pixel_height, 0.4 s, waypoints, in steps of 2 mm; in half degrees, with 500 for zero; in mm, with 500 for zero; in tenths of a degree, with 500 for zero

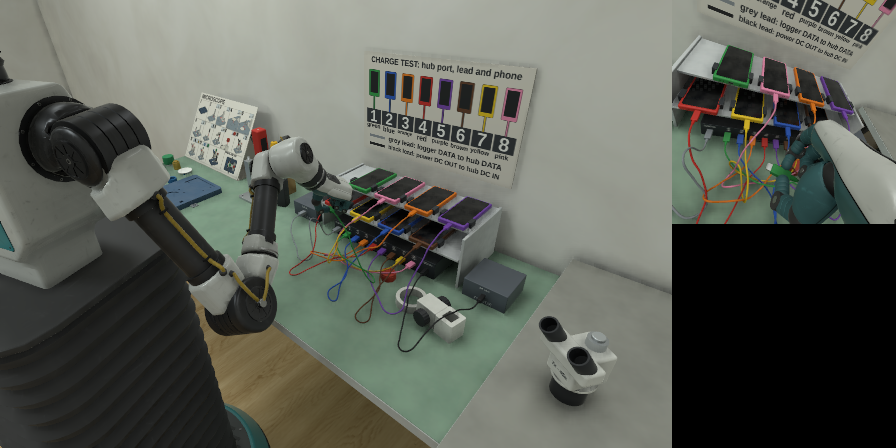R -29 498 862, -10 97 20, 91 0 41, 1, tips 18 35 106, 18 57 109, 7 45 63, -10 43 56, -22 42 51. Base. Camera 1442, -2 52 85, 100 4 0

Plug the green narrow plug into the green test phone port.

R332211472499504499499t501511494i502489493m500500500r500501499l500500500 B500500500
